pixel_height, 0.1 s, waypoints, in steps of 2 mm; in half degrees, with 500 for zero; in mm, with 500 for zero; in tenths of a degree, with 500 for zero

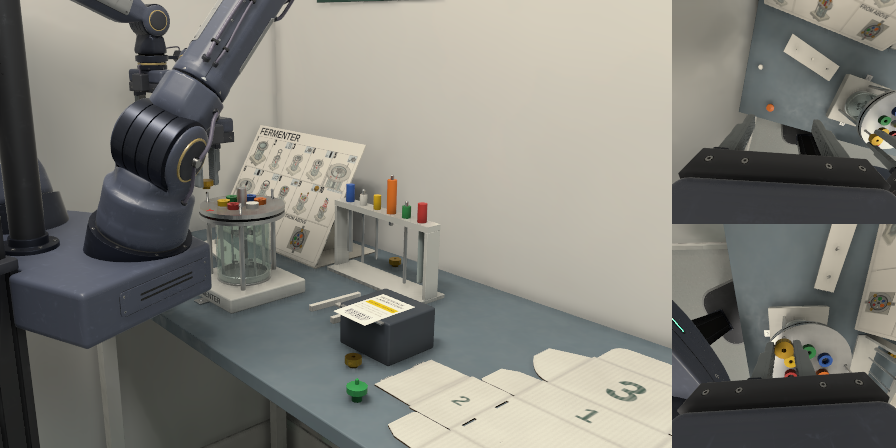R -258 302 1381, 0 100 0, 72 0 70, 26. L -399 218 1569, 0 100 0, 80 0 -60, 82. Base. Camera 1290, 0 27 96, 100 0 0

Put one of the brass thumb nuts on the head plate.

R206180493500500500475 L155124536 B500500500
